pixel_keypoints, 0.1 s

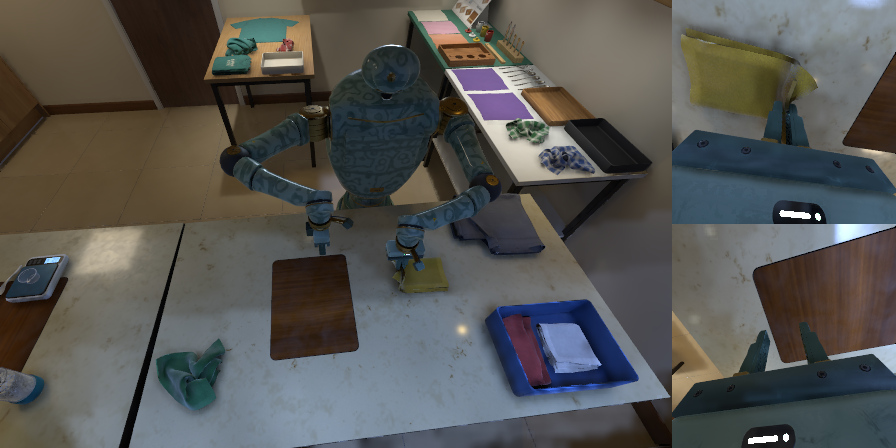R -46 71 998, 0 61 79, 10 79 -61, 43. L 218 139 1013, 3 62 78, -100 6 -1, 7. Base. Camera 981, -1 -61 -79

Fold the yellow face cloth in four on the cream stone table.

R484497500 L579526493569556493574557494 B500500500
